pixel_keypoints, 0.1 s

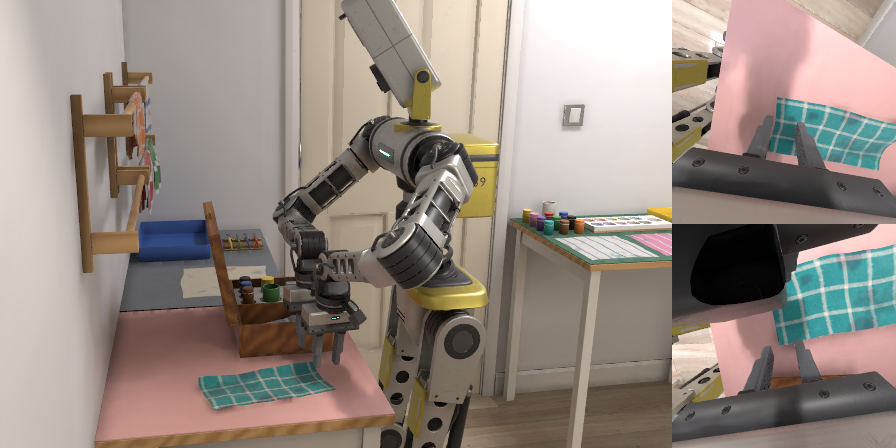R -55 252 1593, -1 99 13, -92 4 -40, 30. L -19 277 1511, -9 94 34, -92 5 -39, 31. Base. Camera 716, 2 -97 -25

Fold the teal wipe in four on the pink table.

R473598503484677501463680500 L494626505477707503500702504 B500500500
